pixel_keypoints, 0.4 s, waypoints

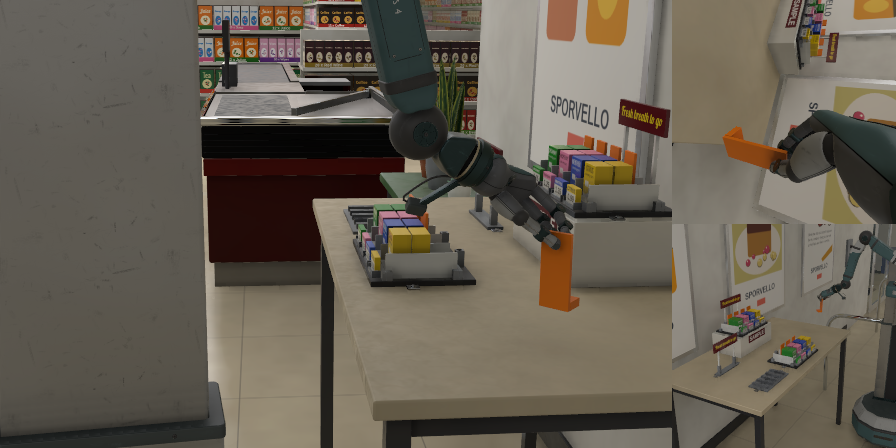R 292 19 1142, 61 75 -26, 60 -22 77, 2, tips 15 38 125, 21 56 125, 4 55 125. Base. Camera 1348, 1 -97 -24

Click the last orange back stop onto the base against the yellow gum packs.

R657422499714523501718518498t500505499i500497499m501498499 B503500498
